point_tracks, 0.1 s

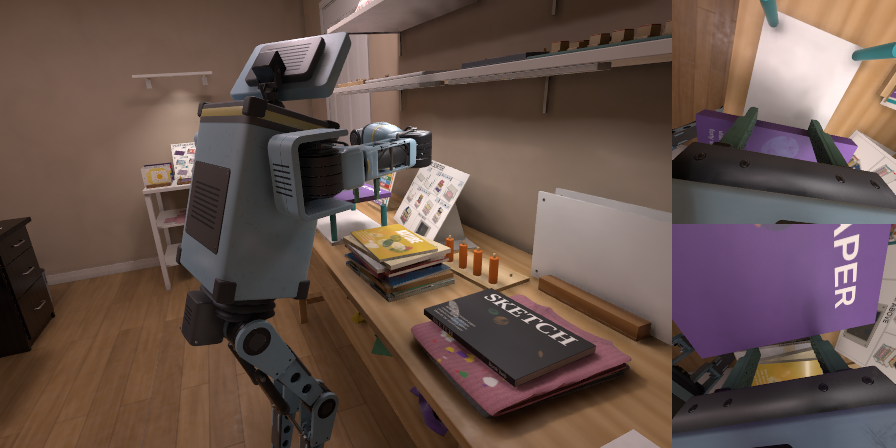R 111 -94 1371, 9 96 26, 91 -18 37, 69. L -12 -173 1633, 4 94 35, 91 -18 37, 71. Base. Camera 535, -7 -95 -31
0: (363.7, 163.2, 1.340)
1: (354.8, 198.7, 1.354)
2: (376.8, 194.8, 1.387)
10: (331.1, 154.4, 1.591)
11: (341.9, 181.0, 1.650)
12: (322.5, 183.9, 1.616)
base: (0.000, 0.000, 0.000)

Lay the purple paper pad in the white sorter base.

0: (362.3, 162.0, 1.341)
1: (353.1, 197.4, 1.359)
2: (375.1, 193.3, 1.393)
10: (332.2, 153.9, 1.582)
11: (343.3, 180.9, 1.637)
12: (323.7, 183.8, 1.605)
base: (0.008, 0.025, 0.038)
